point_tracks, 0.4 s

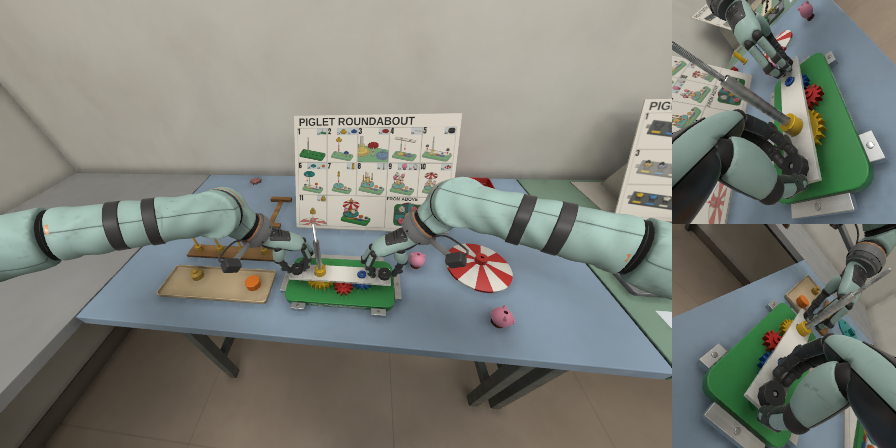R 100 100 503, 5 74 67, -99 -5 12, 31, tips 12 17 104, 20 61 105, 5 61 105. L -88 94 526, 5 74 67, -95 25 -20, 18, tips 14 -24 104, 21 -56 105, 4 -54 105. Base. Head 11 26. Camera 469, -5 -74 -67
0: (388.6, 229.2, 0.423)
1: (395.1, 271.6, 0.500)
2: (370.4, 269.8, 0.506)
3: (0.012, 0.017, 0.104)
4: (0.020, 0.061, 0.105)
5: (0.005, 0.061, 0.105)
10: (284.1, 225.9, 0.445)
11: (286.3, 268.2, 0.522)
12: (303.3, 263.3, 0.530)
13: (0.014, -0.024, 0.104)
14: (0.021, -0.056, 0.105)
15: (0.004, -0.054, 0.105)
base: (0.000, 0.000, 0.000)
head: (0.189, 0.457)

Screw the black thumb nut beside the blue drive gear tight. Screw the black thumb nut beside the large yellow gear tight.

0: (389.3, 229.7, 0.424)
1: (396.1, 271.9, 0.500)
2: (371.7, 270.2, 0.507)
10: (284.6, 226.3, 0.443)
11: (289.9, 267.9, 0.522)
12: (300.2, 265.0, 0.526)
13: (0.007, -0.048, 0.094)
14: (0.018, -0.043, 0.101)
15: (0.004, -0.044, 0.101)
